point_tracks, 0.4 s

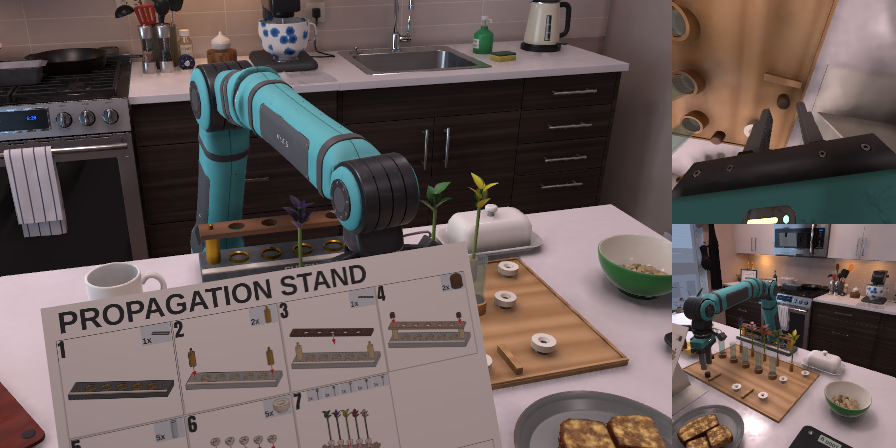R 46 167 864, 1 91 42, 66 31 -68, 34. Camera 582, -1 -91 -42
0: (372.1, 271.2, 0.813)
1: (356.3, 344.0, 0.882)
2: (385.9, 362.7, 0.845)

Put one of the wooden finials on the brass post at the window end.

0: (370.6, 274.3, 0.815)
1: (354.9, 346.7, 0.884)
2: (384.4, 365.5, 0.847)
